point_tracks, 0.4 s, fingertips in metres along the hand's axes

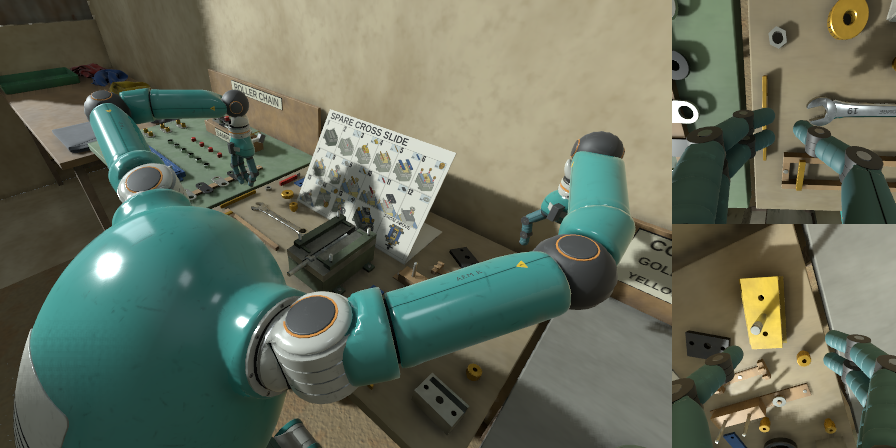R 451 61 736, -2 79 61, 47 54 -69, 76, tips 0 -47 145, 12 46 146, -12 46 147. L -276 -138 1058, -2 80 60, 72 43 -55, 16, tips 0 17 146, 12 -16 147, -12 -16 147. Base. Camera 1453, 2 -79 -61
0: (567.2, 205.4, 0.663)
1: (523.9, 238.4, 0.769)
2: (563.8, 265.0, 0.703)
3 thumb: (0.000, -0.047, 0.145)
4 index: (0.012, 0.046, 0.146)
5 middle: (-0.012, 0.046, 0.147)
10: (240.6, 142.6, 0.986)
11: (249.8, 181.0, 1.048)
12: (243.0, 176.8, 1.068)
13 thumb: (0.000, 0.017, 0.146)
14 index: (0.012, -0.016, 0.147)
15 middle: (-0.012, -0.016, 0.147)
base: (0.000, 0.000, 0.000)

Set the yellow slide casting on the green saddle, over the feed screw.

0: (567.4, 205.5, 0.662)
1: (524.1, 238.5, 0.768)
2: (564.0, 265.2, 0.702)
10: (240.6, 142.6, 0.985)
11: (249.8, 181.0, 1.047)
12: (243.0, 176.9, 1.067)
base: (0.022, 0.027, 0.002)
